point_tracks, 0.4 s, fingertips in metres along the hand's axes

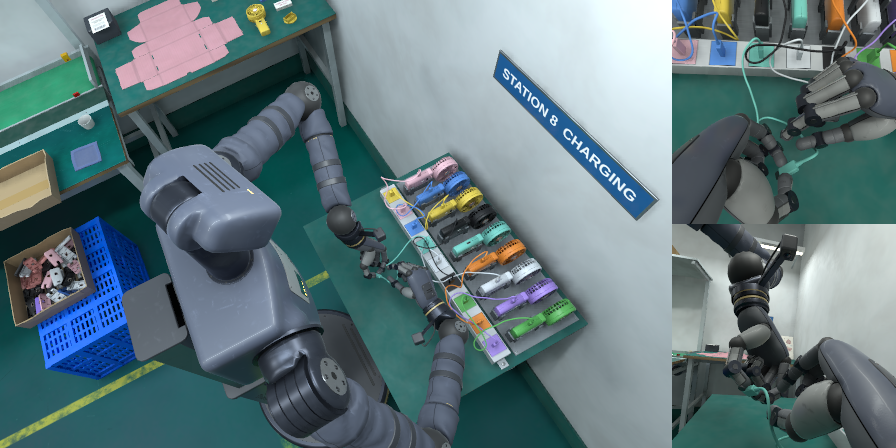R 150 135 1172, -62 -21 76, -8 -94 -32, 8, tips 15 31 125, 15 63 125, 6 43 74, -10 40 66, -22 39 60. L 108 146 1181, 8 94 32, -66 29 -70, 1, tips 17 -35 106, 19 -58 108, 6 -45 63, -10 -43 56, -22 -42 51. Base. Camera 1224, -14 -45 -88
0: (424.5, 286.7, 1.081)
1: (390.3, 277.3, 1.176)
2: (389.9, 268.1, 1.167)
3 thumb: (0.015, 0.031, 0.125)
4 index: (0.015, 0.063, 0.125)
5 middle: (0.006, 0.043, 0.074)
6 ring: (-0.010, 0.040, 0.066)
7 little: (-0.022, 0.039, 0.060)
10: (372.3, 235.4, 1.142)
11: (372.2, 277.8, 1.173)
12: (376.8, 274.8, 1.188)
13 thumb: (0.017, -0.035, 0.106)
14 index: (0.019, -0.058, 0.108)
15 middle: (0.006, -0.045, 0.063)
16 ring: (-0.010, -0.043, 0.056)
17 little: (-0.022, -0.042, 0.051)
base: (0.000, 0.000, 0.000)

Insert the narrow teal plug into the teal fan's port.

0: (419.2, 290.6, 1.071)
1: (385.6, 280.1, 1.167)
2: (385.7, 270.5, 1.159)
3 thumb: (0.015, 0.030, 0.125)
5 middle: (0.006, 0.043, 0.075)
6 ring: (-0.010, 0.040, 0.067)
7 little: (-0.021, 0.039, 0.059)
10: (372.3, 235.4, 1.142)
11: (372.3, 277.7, 1.173)
12: (376.7, 274.9, 1.188)
13 thumb: (0.019, -0.050, 0.098)
14 index: (0.021, -0.044, 0.099)
17 little: (-0.021, -0.041, 0.051)
